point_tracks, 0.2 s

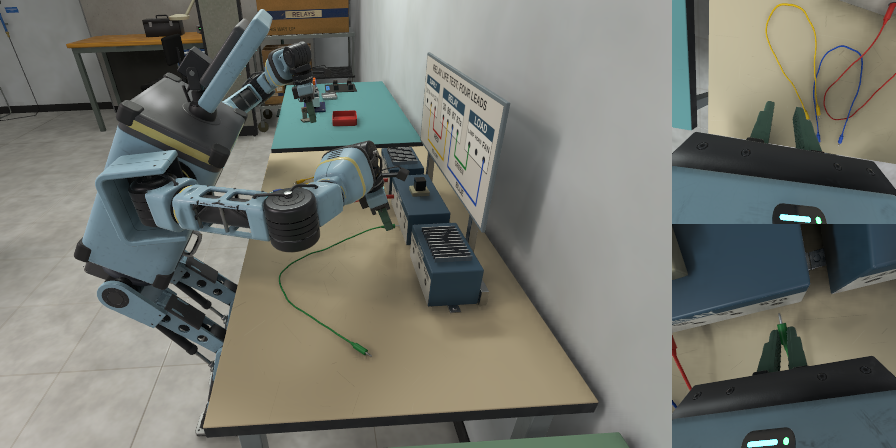R 139 0 1071, 38 78 50, 4 52 -85, 11. L -81 -372 1392, 21 83 52, 5 52 -85, 28. Base. Camera 1467, -3 -85 -53
0: (371.7, 186.0, 1.012)
1: (385.9, 219.9, 1.085)
2: (387.7, 225.8, 1.058)
10: (303.2, 81.7, 1.329)
11: (311.8, 118.6, 1.371)
12: (311.8, 114.6, 1.412)
base: (0.000, 0.000, 0.000)

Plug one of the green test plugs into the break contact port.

0: (374.6, 186.1, 1.012)
1: (389.2, 220.9, 1.080)
2: (390.4, 224.7, 1.063)
10: (303.2, 81.7, 1.329)
11: (311.8, 118.6, 1.371)
12: (311.9, 114.6, 1.412)
